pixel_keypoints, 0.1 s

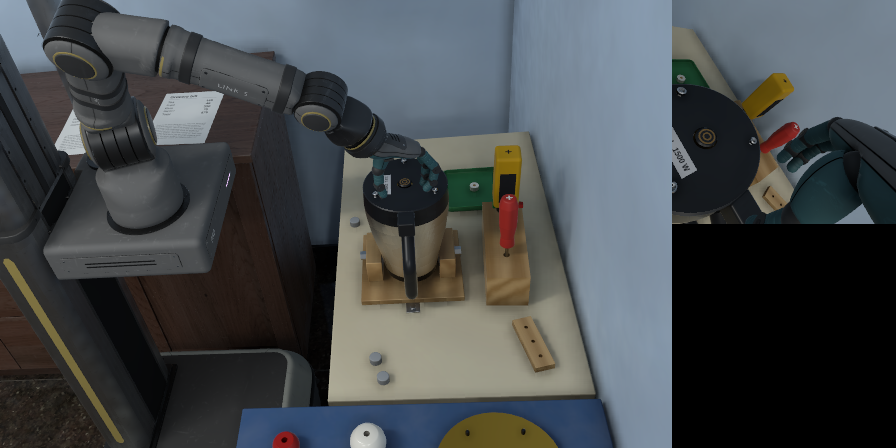R 103 -57 1079, 12 73 67, 97 -24 8, 53, tips 13 7 105, 18 72 105, 3 73 105. Base. Camera 952, -13 -73 -67

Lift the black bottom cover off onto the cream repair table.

R562360506545461509589452502t500500500i500499500m500500500
